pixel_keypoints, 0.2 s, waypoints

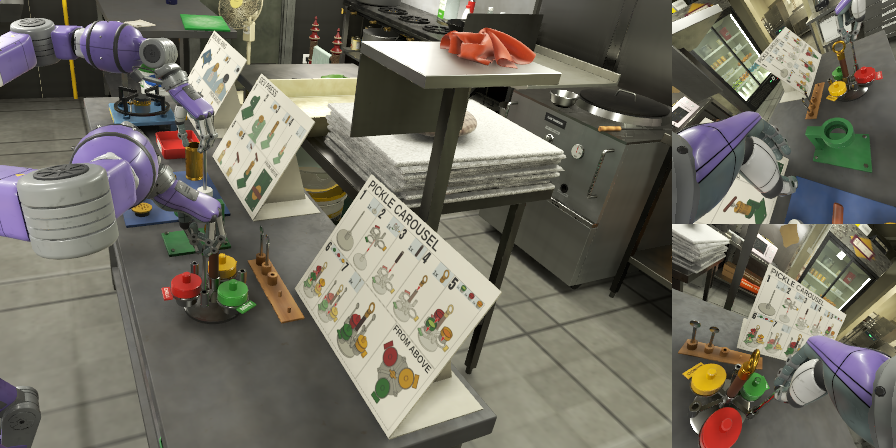R -240 41 1034, -2 86 51, 100 2 1, 0, tips 15 40 125, 23 56 126, 6 54 126, -10 41 61. L -341 -192 1375, -10 87 49, -91 -28 30, 33, tips 15 -23 124, 24 -70 125, 6 -70 125, -10 -40 66. Base. Camera 748, 11 -86 -49

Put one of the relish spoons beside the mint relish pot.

R362445502t500506498i500498499m499496498r500500500 Lt500500500i500500500r500500500 B500500500
